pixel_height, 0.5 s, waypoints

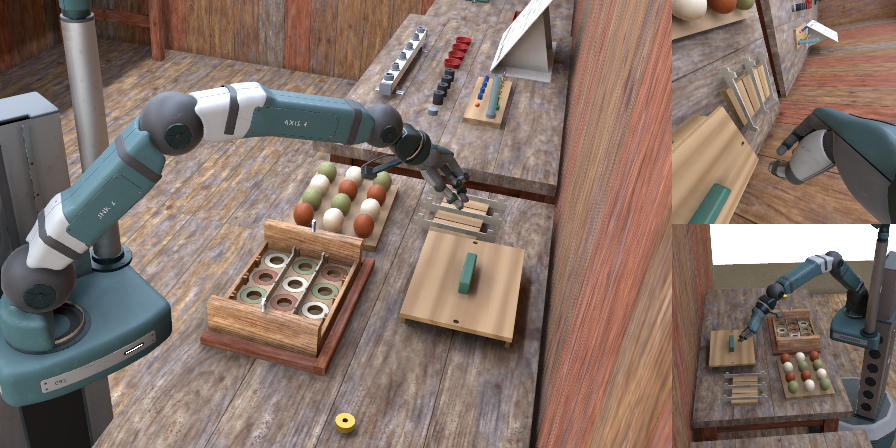R 278 709 1219, 60 73 -32, 47 0 88, 4, tips 15 33 124, 15 61 125, 6 44 74. Base. Camera 858, 3 54 84, 100 -6 0

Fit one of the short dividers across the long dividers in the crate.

R460199149500500500501t500500500i500500500m500500500 B500500565
